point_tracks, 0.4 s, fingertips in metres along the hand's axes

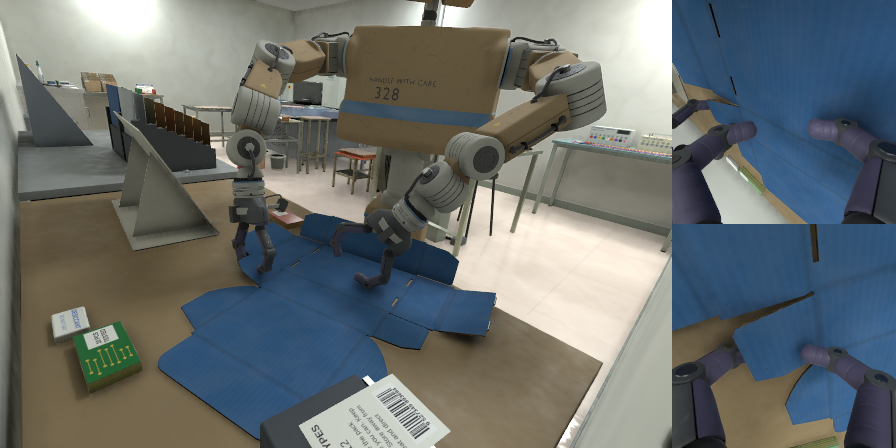R -159 93 657, 3 99 17, 69 10 -71, 30, tips 0 -24 130, 0 22 131. L 18 86 650, -68 63 37, 64 76 -11, 44, tips 0 29 129, 0 -32 130. Base. Camera 352, 8 -92 -38
0: (249.4, 209.9, 0.637)
1: (247.4, 268.0, 0.675)
2: (260.7, 273.1, 0.639)
3 thumb: (0.000, -0.024, 0.130)
4 index: (0.000, 0.022, 0.131)
10: (390.1, 229.1, 0.605)
11: (354.7, 280.2, 0.646)
12: (333.7, 254.8, 0.653)
13 thumb: (0.000, 0.029, 0.129)
14 index: (0.000, -0.032, 0.130)
base: (0.000, 0.000, 0.000)

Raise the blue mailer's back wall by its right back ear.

0: (262.7, 199.3, 0.638)
1: (252.0, 259.6, 0.659)
2: (267.9, 263.1, 0.635)
3 thumb: (0.000, -0.025, 0.130)
4 index: (0.000, 0.014, 0.131)
10: (389.7, 236.5, 0.612)
11: (354.1, 286.4, 0.655)
12: (331.6, 257.3, 0.661)
13 thumb: (0.000, 0.037, 0.132)
